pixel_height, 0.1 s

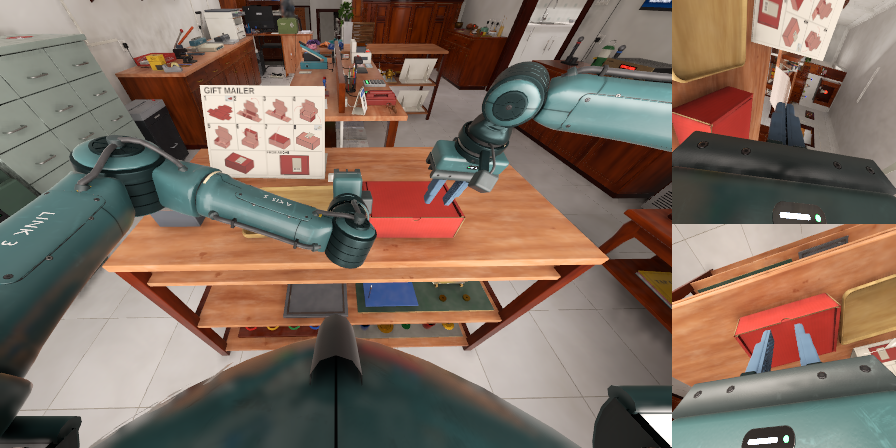R 213 293 364, -8 97 21, -100 -9 1, 31. L 19 284 407, 0 21 98, 0 -98 21, 0. Base. Head 0 46. Camera 476, 0 71 70, 100 0 0

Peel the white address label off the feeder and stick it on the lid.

R438197183500500500500 L344181192500500500500 B504471500 E500500
